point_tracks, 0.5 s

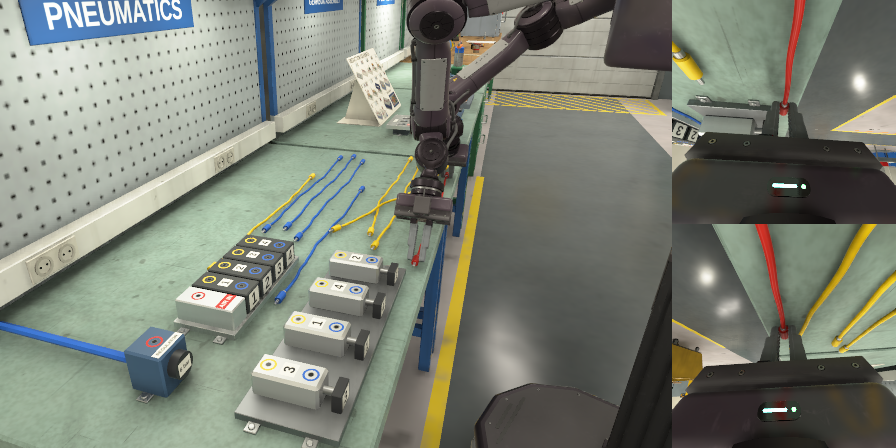R 333 -152 1448, 19 48 86, -95 -14 29, 12. L 163 63 979, -18 97 -15, 95 13 -28, 12. Base. Camera 510, 0 -90 -43
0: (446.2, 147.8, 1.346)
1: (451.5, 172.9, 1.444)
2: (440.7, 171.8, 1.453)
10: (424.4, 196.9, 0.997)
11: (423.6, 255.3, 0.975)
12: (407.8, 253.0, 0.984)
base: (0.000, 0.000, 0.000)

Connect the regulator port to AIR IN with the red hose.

0: (448.9, 131.9, 1.330)
1: (451.1, 162.3, 1.422)
2: (444.1, 161.6, 1.428)
10: (425.5, 174.2, 0.984)
11: (423.2, 233.3, 0.980)
12: (413.2, 232.1, 0.986)
